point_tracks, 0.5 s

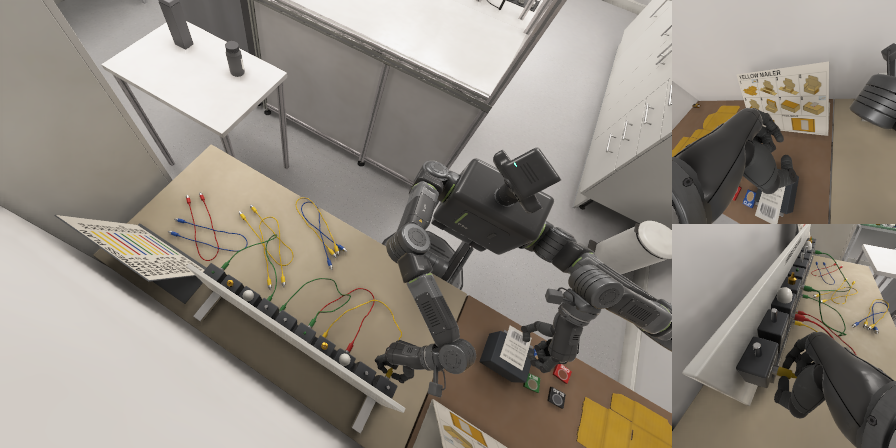R 147 424 886, -27 78 57, -83 -48 27, 5, tips 15 33 106, 18 60 109, 7 45 63, -10 42 56, -22 42 51. L 468 306 777, -37 42 83, -5 -90 43, 12, tips 17 -28 106, 17 -66 108, 7 -43 74, -10 -40 66, -22 -39 59. Base. Camera 1105, 9 -44 -89
0: (403.7, 350.4, 0.817)
1: (390.9, 376.4, 0.882)
2: (383.3, 371.0, 0.889)
3: (0.015, 0.033, 0.106)
4: (0.018, 0.060, 0.109)
5: (0.007, 0.045, 0.063)
6: (-0.010, 0.042, 0.056)
7: (-0.022, 0.042, 0.051)
10: (572.8, 341.7, 0.677)
11: (522.4, 339.9, 0.784)
12: (526.4, 353.8, 0.770)
13: (0.017, -0.028, 0.106)
14: (0.017, -0.066, 0.108)
15: (0.007, -0.043, 0.074)
16: (-0.010, -0.040, 0.066)
17: (-0.022, -0.039, 0.059)
base: (0.000, 0.000, 0.000)

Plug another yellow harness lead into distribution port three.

0: (413.3, 324.4, 0.819)
1: (402.1, 353.3, 0.883)
2: (391.4, 346.9, 0.891)
3: (0.017, 0.027, 0.106)
4: (0.017, 0.067, 0.108)
5: (0.007, 0.044, 0.072)
6: (-0.010, 0.040, 0.062)
7: (-0.021, 0.040, 0.056)
10: (573.1, 341.0, 0.677)
11: (522.6, 339.4, 0.783)
12: (526.7, 353.4, 0.769)
17: (-0.021, -0.039, 0.059)
